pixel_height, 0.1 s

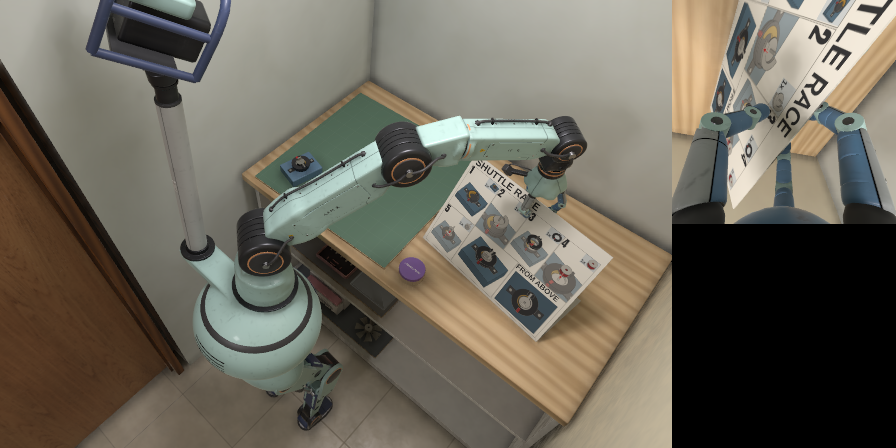R 497 1031 800, 8 99 6, 78 -10 62, 39, tips 0 -28 147, 24 14 147, -24 14 147. Base. Camera 1281, 0 81 59, 100 0 0

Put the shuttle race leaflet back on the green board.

R531208253497500503499i500500500m500500500 B500500500
